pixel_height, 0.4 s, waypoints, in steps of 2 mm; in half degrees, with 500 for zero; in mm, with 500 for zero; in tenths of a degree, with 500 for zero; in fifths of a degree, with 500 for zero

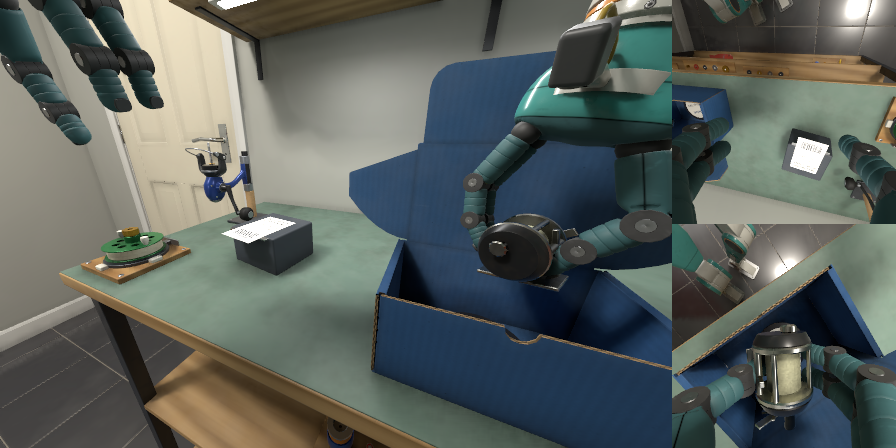R 159 84 175, -21 98 0, -57 -13 81, 29, tips 0 -23 144, 12 23 146, -12 23 146. L -201 -25 209, 28 95 11, -88 20 43, 99, tips 0 59 145, 12 -57 146, -12 -57 147. Base. Head 0 20. Camera 1011, 0 34 94, 100 0 0

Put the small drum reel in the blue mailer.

R505279445500500501485t500506498i500492498m500492497 L095109518500500500501i500500500m500500500 B500500500
